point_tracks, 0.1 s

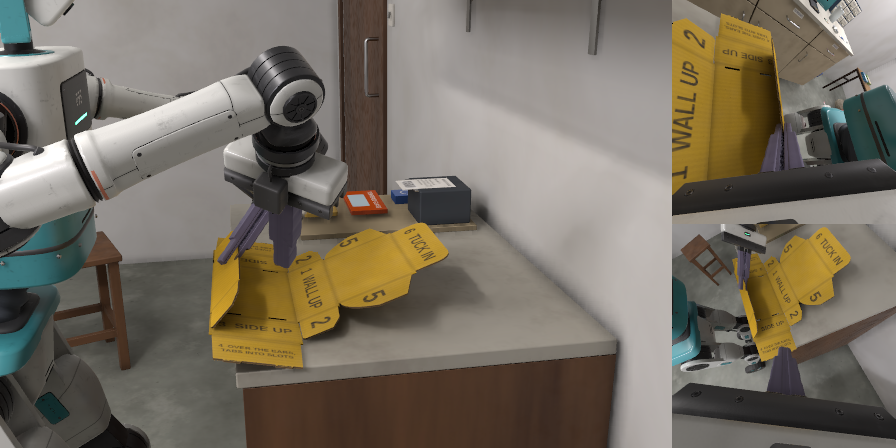R -63 37 918, -5 66 75, 91 35 -24, 0. L -181 60 1254, -50 79 -35, -75 -60 -30, 3. Base. Camera 1337, -2 -95 -31
0: (284.4, 184.9, 0.828)
1: (276.9, 249.9, 0.920)
2: (291.4, 255.7, 0.916)
10: (265.3, 202.6, 1.296)
11: (222.1, 254.7, 1.250)
12: (232.7, 262.6, 1.257)
base: (0.000, 0.000, 0.000)

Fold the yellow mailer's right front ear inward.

0: (267.0, 188.9, 0.832)
1: (260.6, 254.2, 0.923)
2: (275.9, 258.4, 0.920)
10: (266.2, 216.5, 1.303)
11: (222.7, 268.1, 1.257)
12: (231.8, 275.2, 1.263)
